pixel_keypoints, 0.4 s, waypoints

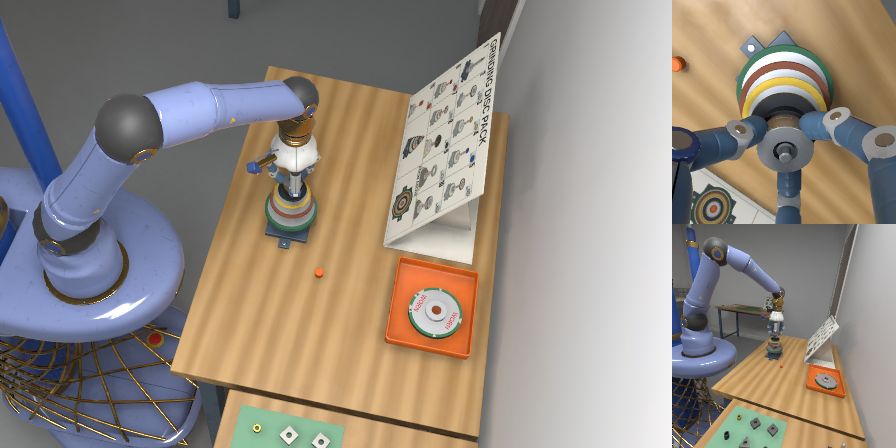R -87 -84 1503, -8 51 85, -11 -86 51, 30, tips 0 -21 145, 20 9 145, -20 16 145. Base. Camera 1402, 8 -51 -86

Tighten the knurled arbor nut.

R460381499451443503463428496t500530481i459482468m535471470 B500500500
